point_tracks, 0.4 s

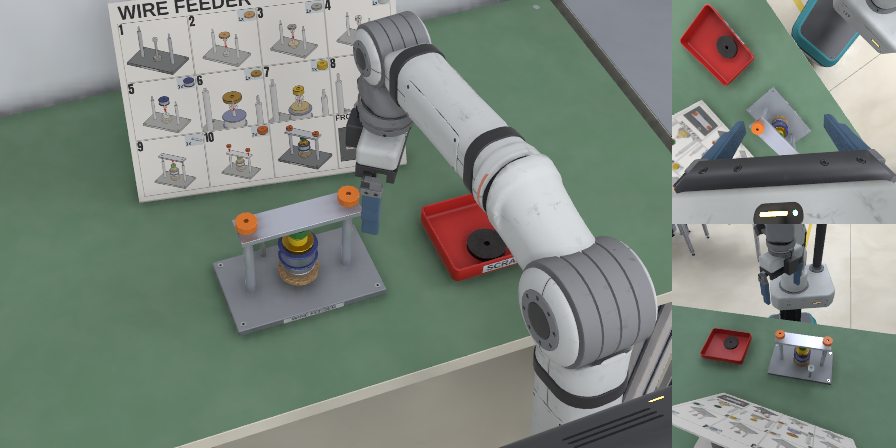R 56 -44 1339, -2 64 77, -25 74 -63, 110. Camera 2099, 2 -65 -76
0: (386.1, 117.5, 1.248)
1: (391.8, 150.7, 1.380)
2: (368.6, 226.5, 1.299)

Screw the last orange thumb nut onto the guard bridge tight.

0: (387.9, 117.2, 1.243)
1: (393.6, 151.0, 1.376)
2: (370.5, 226.8, 1.294)
